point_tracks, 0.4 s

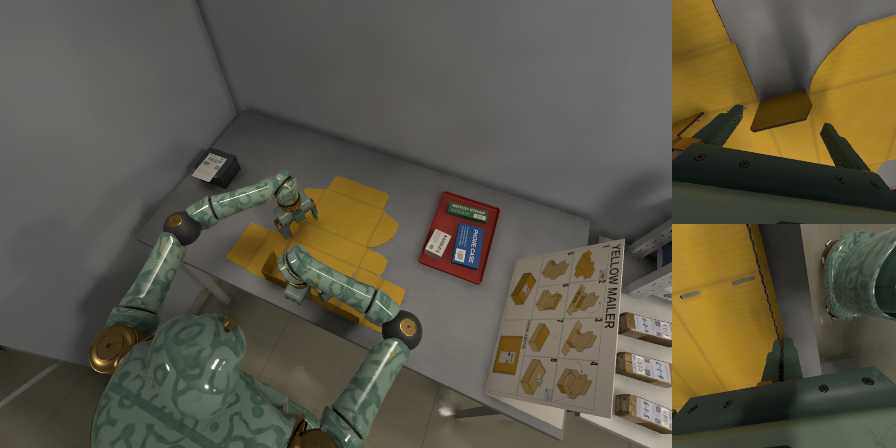R -87 202 1008, 3 51 86, -44 78 -44, 2. L -117 5 1139, 14 53 83, 81 -55 21, 109. Base. Camera 1029, -4 -51 -86
0: (300.1, 277.0, 0.905)
1: (306.9, 289.0, 1.013)
2: (303.2, 295.7, 1.003)
10: (290.2, 203.4, 1.039)
11: (315.3, 213.9, 1.153)
12: (283.0, 235.4, 1.126)
base: (0.000, 0.000, 0.000)

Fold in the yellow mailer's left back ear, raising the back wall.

0: (300.4, 277.9, 0.915)
1: (306.7, 290.4, 1.022)
2: (303.4, 296.4, 1.013)
10: (287.3, 204.2, 1.049)
11: (307.2, 211.1, 1.175)
12: (281.7, 238.6, 1.128)
